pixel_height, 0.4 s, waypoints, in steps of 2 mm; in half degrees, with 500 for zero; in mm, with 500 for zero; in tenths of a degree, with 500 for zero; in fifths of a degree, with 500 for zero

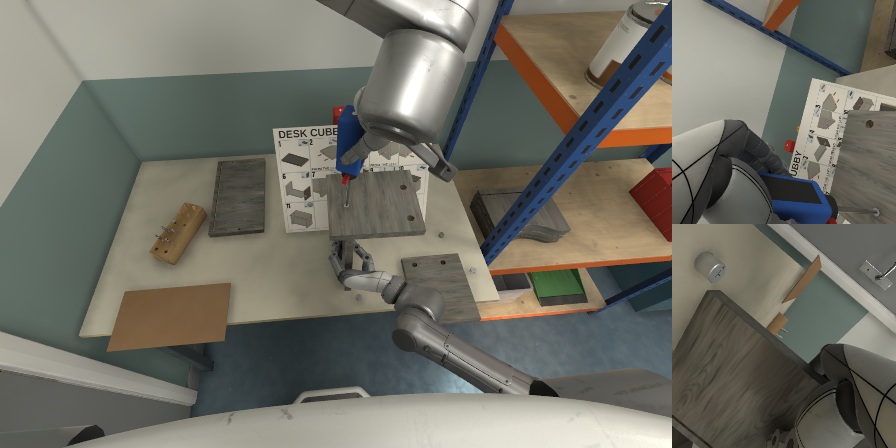R 23 658 382, -28 -2 96, -96 9 -28, 11, tips 16 34 133, 25 62 136, 8 62 136, -11 61 132. L 30 351 387, -44 87 20, -39 1 -92, 35, tips 14 -24 133, 23 -75 136, 6 -75 136, -13 -73 131. Base. Head -5 56. Camera 1586, 0 83 56, 100 0 0

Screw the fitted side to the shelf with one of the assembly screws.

R344244464500496499489t503553467i493462476m497483490r500487494 L353151613500503500486t509442468i498537484m500522491r502509497 B500500500
